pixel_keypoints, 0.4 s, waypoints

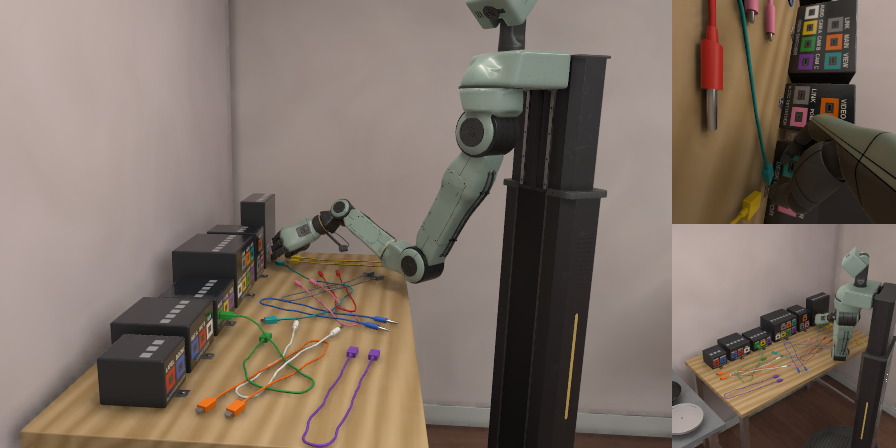R -178 104 1889, -49 47 73, -79 11 -61, 19, tips 19 31 149, 20 85 152, 8 53 89, -13 48 79. Base. Camera 525, 1 -98 -20

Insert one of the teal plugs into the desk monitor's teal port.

R461531503449553503440556503t500500500i500500500m500500500r500500500
